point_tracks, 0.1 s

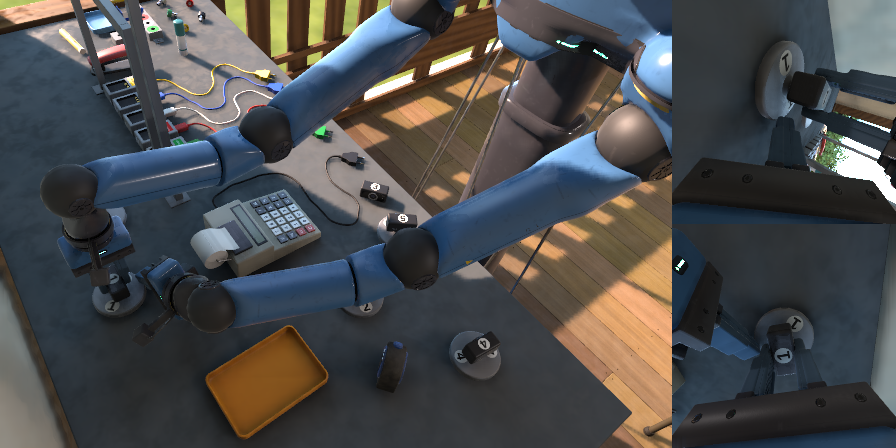R -386 95 852, -9 63 77, -81 41 -43, 28. L -344 94 892, -71 -14 69, -31 -81 -49, 0. Base. Camera 1678, 9 -62 -78
0: (92.0, 235.8, 0.760)
1: (125.6, 271.8, 0.863)
2: (97.8, 284.4, 0.842)
10: (178.0, 290.1, 0.810)
11: (142.5, 270.5, 0.888)
12: (148.0, 278.9, 0.897)
base: (0.000, 0.000, 0.000)

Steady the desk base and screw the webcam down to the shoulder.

0: (93.1, 236.5, 0.761)
1: (119.3, 277.8, 0.856)
2: (107.2, 278.3, 0.853)
10: (178.3, 292.2, 0.818)
11: (143.8, 273.1, 0.897)
12: (149.8, 281.9, 0.907)
